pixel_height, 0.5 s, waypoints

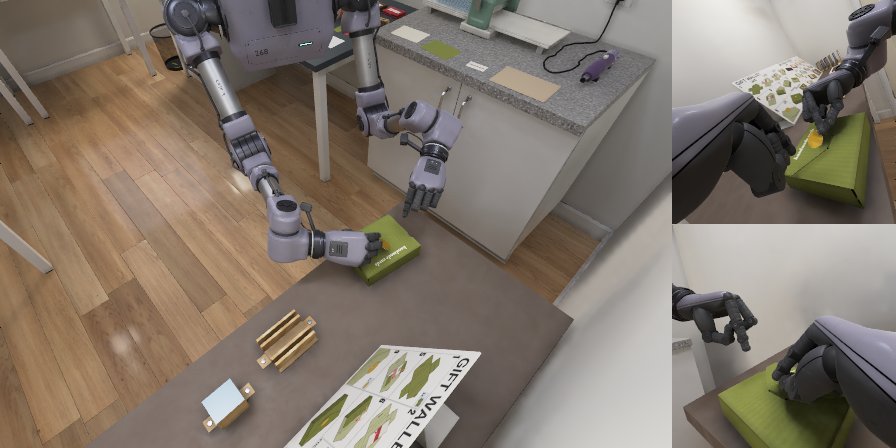R 84 702 520, 69 55 48, 72 -44 -53, 0, tips 9 44 121, 20 45 124, 5 44 68, -12 41 60, -27 38 54. L 159 668 567, -25 87 -43, 24 49 84, 0, tips 21 -44 80, 20 -47 124, 5 -44 75, -11 -40 66, -27 -37 60. Base. Camera 765, -1 78 63, 100 2 0

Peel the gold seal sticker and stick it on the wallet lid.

R376238060499500505500t501500500i500502501m500500499r500500499l500500500 L395235072489535492500t501500501i500500500m500500500r500500500l500500500 B500500500
